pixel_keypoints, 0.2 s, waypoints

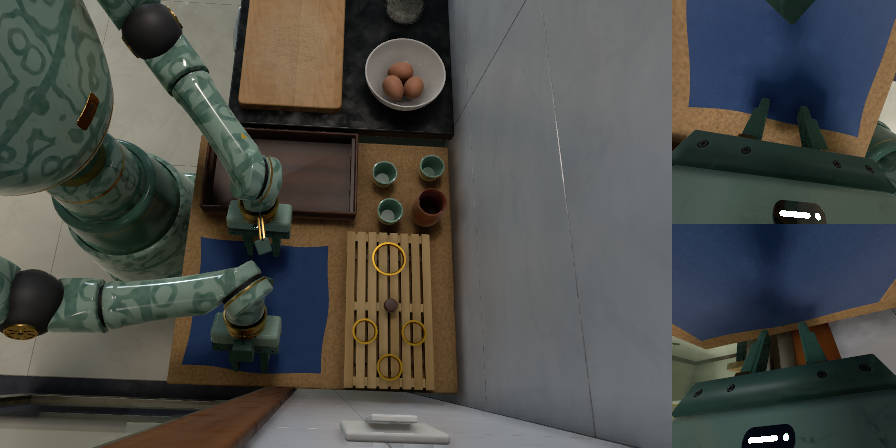R -157 258 842, -6 75 65, 100 7 2, 40. L -144 50 910, -7 60 80, -100 -8 -3, 40. Base. Camera 914, 4 -30 -95

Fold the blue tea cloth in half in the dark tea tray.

R409649512398707511430710511 L423481509412535508442538508 B500500500
